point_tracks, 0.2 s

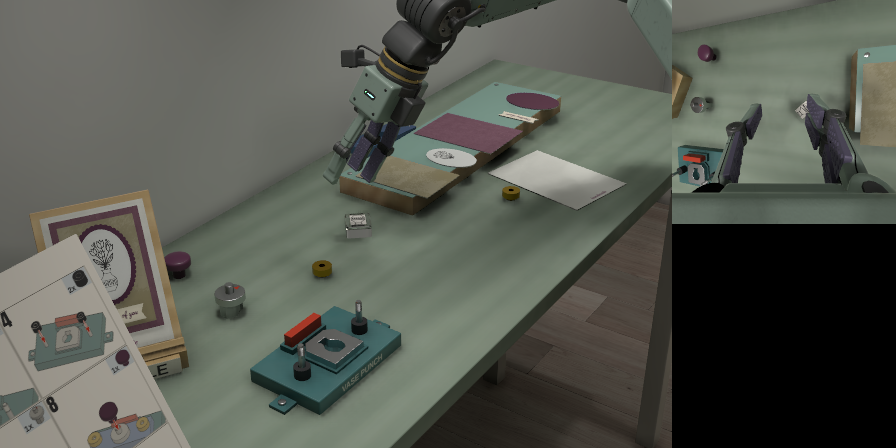R 19 -77 1272, -41 76 50, 61 -18 77, 57. Base. Camera 660, -4 -87 -48
0: (387.9, 91.5, 1.211)
1: (331.7, 169.7, 1.242)
2: (365.9, 162.1, 1.301)
base: (0.000, 0.000, 0.000)

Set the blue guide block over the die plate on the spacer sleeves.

0: (393.4, 90.1, 1.223)
1: (335.2, 164.2, 1.261)
2: (375.1, 160.9, 1.313)
